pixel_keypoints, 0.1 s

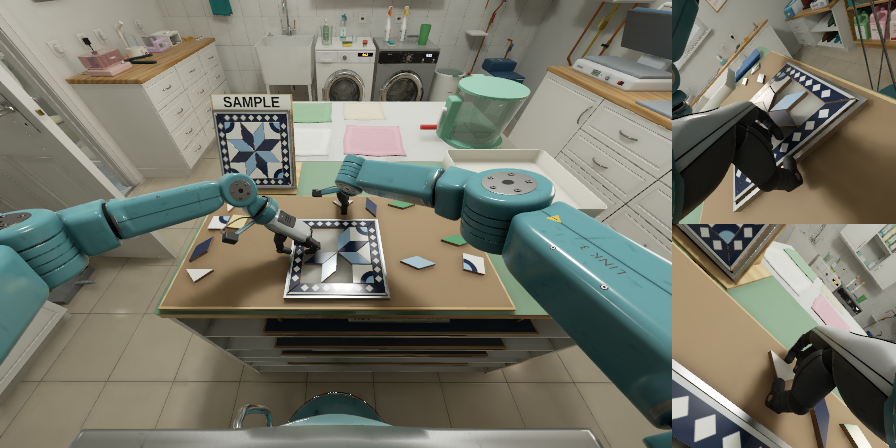R 23 -57 709, 1 66 75, -2 -75 66, 16, tips 18 25 106, 18 69 107, 6 44 70. L -96 77 582, 0 68 74, -100 -3 2, 19, tips 17 -24 107, 17 -69 108, 7 -45 64. Base. Head 0 49. Camera 510, 0 -66 -75

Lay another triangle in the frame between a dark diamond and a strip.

R507425500506476507506468493t501511496i502490496m500500497 L456496500454542500471543500t500500500i500499500m500500505 B500500500 E499500
